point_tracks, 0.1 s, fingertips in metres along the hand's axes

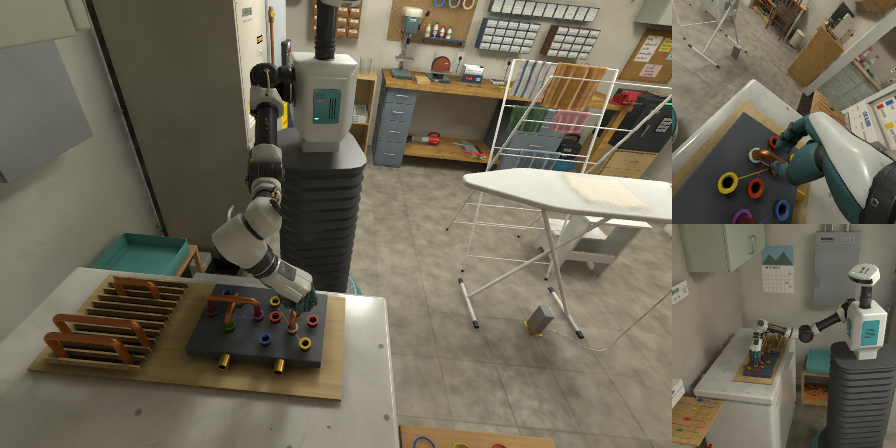R -94 183 710, -8 79 61, 100 9 0, 18, tips 15 30 125, 23 63 125, 6 64 125, -10 40 66, -22 40 59. Base. Camera 695, 8 -79 -61
0: (293.6, 266.0, 0.637)
1: (285.5, 302.0, 0.710)
2: (302.2, 303.6, 0.710)
3 thumb: (0.015, 0.030, 0.125)
4 index: (0.023, 0.063, 0.125)
5 middle: (0.006, 0.064, 0.125)
6 ring: (-0.010, 0.040, 0.066)
7 little: (-0.022, 0.040, 0.059)
base: (0.000, 0.000, 0.000)

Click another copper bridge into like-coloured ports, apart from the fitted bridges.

0: (293.6, 267.0, 0.638)
1: (286.8, 303.0, 0.711)
2: (300.7, 304.3, 0.711)
3 thumb: (0.015, 0.037, 0.124)
4 index: (0.023, 0.058, 0.125)
5 middle: (0.006, 0.059, 0.125)
